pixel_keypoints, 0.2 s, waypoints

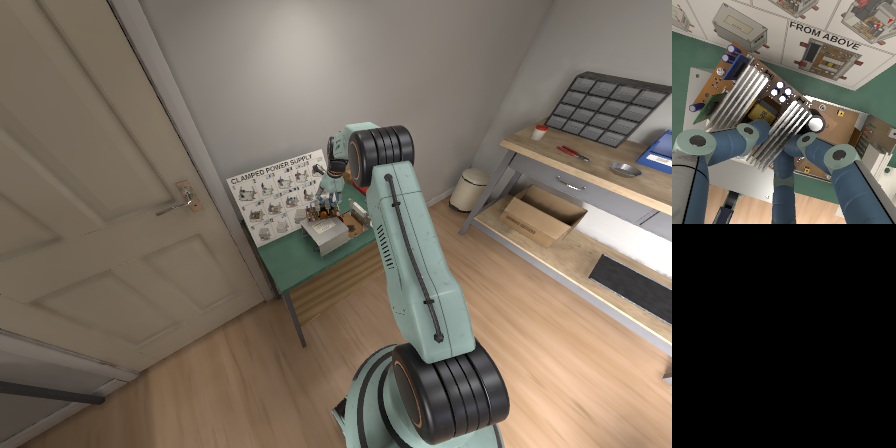R -31 -93 930, -17 61 77, 93 -17 34, 10, tips 0 -21 146, 0 7 145, -10 6 143. Base. Camera 769, 0 -68 -73

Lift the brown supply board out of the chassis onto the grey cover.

R494431502484466495494463506t500530482i469475465m530483475 B500500500
